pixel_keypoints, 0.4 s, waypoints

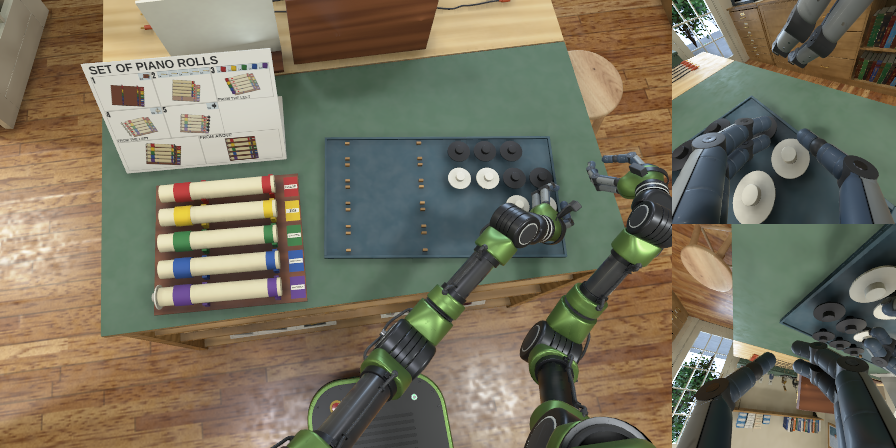R 614 -137 1134, -26 -43 86, -81 59 5, 17, tips 0 -18 145, 12 17 147, -12 17 147. L 526 -60 1166, 50 -51 70, 67 74 6, 28, tips 0 23 146, 12 -22 147, -12 -22 147. Base. Camera 1194, 0 -30 -95

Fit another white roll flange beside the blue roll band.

R804438501t500500501i500500500m500500500 L699509543716480539705462540t500496500i500504500m500505500 B500500500
